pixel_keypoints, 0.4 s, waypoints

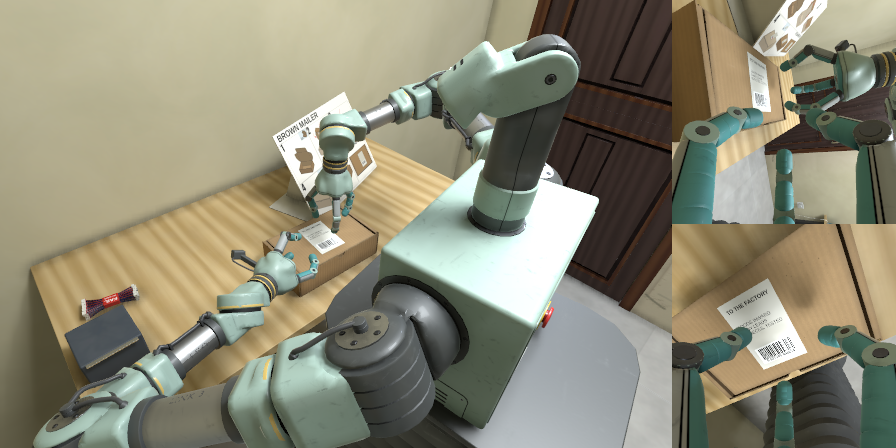R -12 -17 1048, -6 78 62, 94 26 -24, 72, tips 0 -43 147, 39 22 147, -37 22 147. L -84 62 906, 36 -38 85, -12 -92 -36, 48, tips 0 33 147, 27 -16 147, -28 -16 147. Base. Camera 773, 1 -79 -62

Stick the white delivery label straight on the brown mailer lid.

R538390507518446505548457507t500500500i498499500m500500500 L436578501460517499465561502t500500500i501500500m499500500 B500500500
